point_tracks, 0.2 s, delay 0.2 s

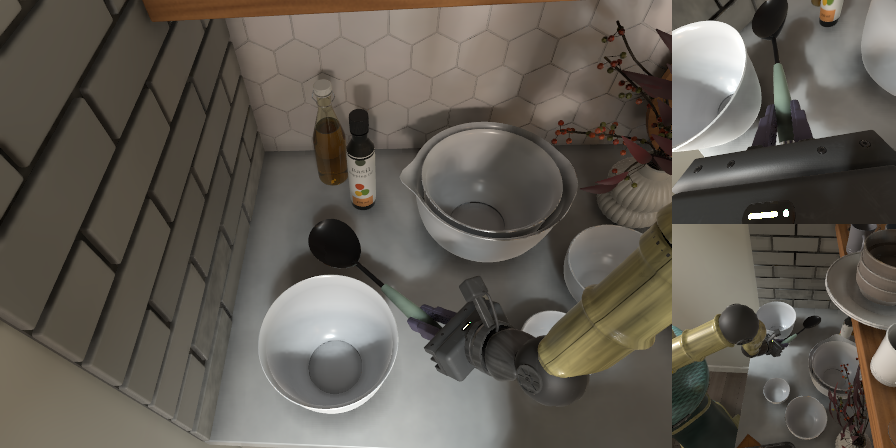R 134 146 713, -48 -8 87, 73 -59 35, 20. Camera 778, -8 -58 -81
0: (480.3, 341.3, 0.608)
1: (412.9, 326.2, 0.706)
2: (430.0, 309.1, 0.720)

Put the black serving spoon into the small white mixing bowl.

0: (517.0, 322.0, 0.513)
1: (438.1, 317.8, 0.613)
2: (446.1, 306.8, 0.621)
